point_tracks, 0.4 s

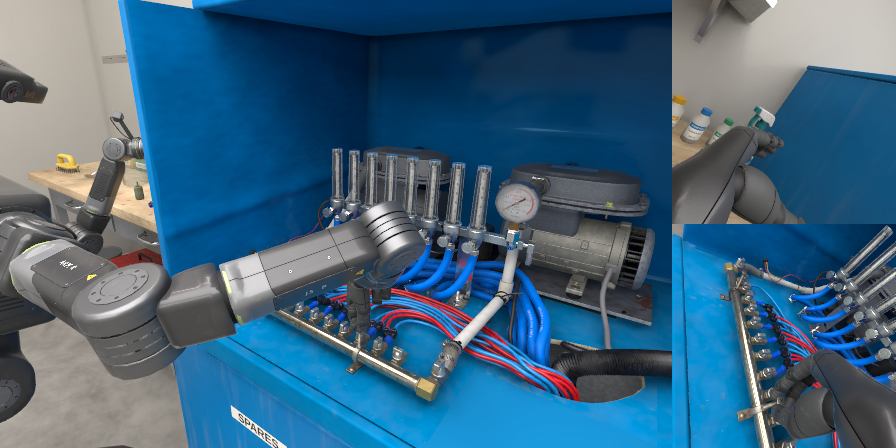R 42 166 648, 2 94 34, -13 -34 93, 0, tips 16 39 124, 25 56 126, 5 49 122, -10 43 56, -22 42 51. L -423 -227 1129, 84 32 -45, -55 53 -65, 96, tips 15 12 123, 21 -106 124, 4 -106 125, -13 -107 122, -28 -104 102. Camera 1315, 0 -94 -34
0: (360.7, 256.9, 0.607)
1: (361.6, 326.1, 0.638)
2: (359.3, 319.1, 0.657)
3: (0.016, 0.039, 0.124)
4: (0.025, 0.056, 0.126)
5: (0.005, 0.049, 0.122)
6: (-0.010, 0.043, 0.056)
7: (-0.022, 0.042, 0.051)
10: (162.5, 135.9, 1.182)
11: (172.6, 153.1, 1.091)
12: (204.2, 137.1, 1.166)
13: (0.015, 0.012, 0.123)
14: (0.021, -0.106, 0.124)
15: (0.004, -0.106, 0.125)
16: (-0.013, -0.107, 0.122)
17: (-0.028, -0.104, 0.102)

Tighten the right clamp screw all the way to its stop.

0: (361.0, 255.6, 0.608)
1: (359.3, 324.8, 0.640)
2: (359.8, 317.9, 0.658)
3: (0.016, 0.038, 0.124)
4: (0.026, 0.057, 0.126)
5: (0.005, 0.050, 0.122)
7: (-0.021, 0.041, 0.051)
10: (162.8, 136.0, 1.182)
11: (173.0, 153.2, 1.091)
12: (204.5, 137.2, 1.166)
